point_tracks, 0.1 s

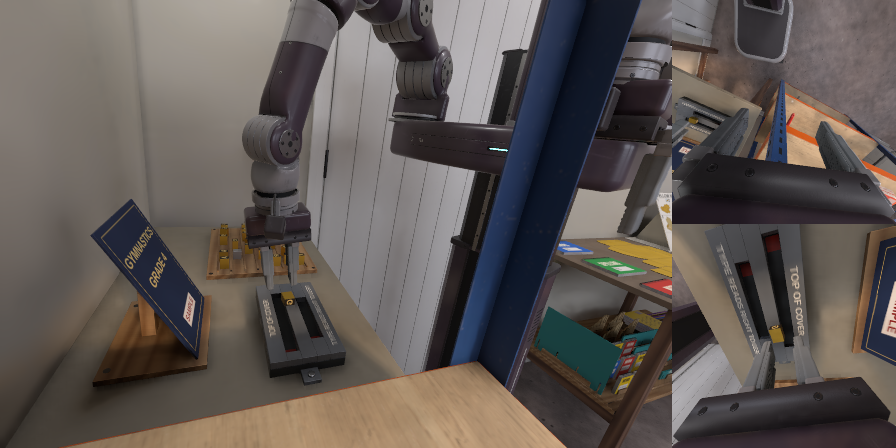R -93 89 508, -3 91 40, -94 11 -32, 28. L 254 -19 332, -11 95 30, 60 30 -74, 94. Base. Camera 1166, 11 -95 -30
0: (275.9, 209.5, 0.459)
1: (293.8, 273.8, 0.516)
2: (265.2, 278.6, 0.500)
10: (608.2, 87.1, 0.296)
11: (636.1, 221.1, 0.289)
12: (512.8, 193.6, 0.374)
base: (0.000, 0.000, 0.000)

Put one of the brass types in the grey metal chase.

0: (285.8, 216.0, 0.439)
1: (297.4, 275.8, 0.510)
2: (268.7, 280.1, 0.493)
10: (608.8, 87.2, 0.295)
11: (636.5, 221.4, 0.289)
12: (513.1, 193.6, 0.374)
